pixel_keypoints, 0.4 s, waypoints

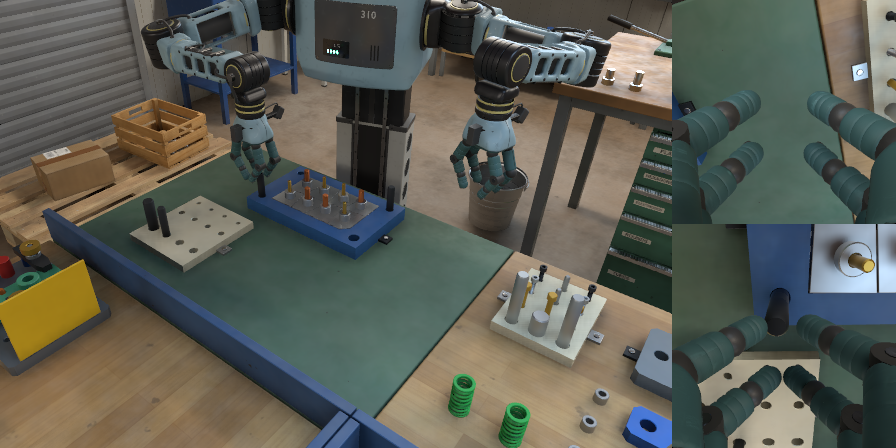R -173 -113 1188, -1 82 57, 79 35 -50, 16, tips 18 -17 130, 19 15 131, -19 7 131, -19 -10 131. L 258 -72 985, -1 82 58, 59 47 -66, 27, tips 18 21 131, 19 -22 131, -19 -21 131, -19 21 131. Base. Camera 1570, 1 -82 -57

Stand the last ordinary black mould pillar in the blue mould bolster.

R348368428347446429367451437t500500501i500502500m500511500r500492500 L653346500653448498631429502t500500500i500500500m500500500r500500500 B500500500
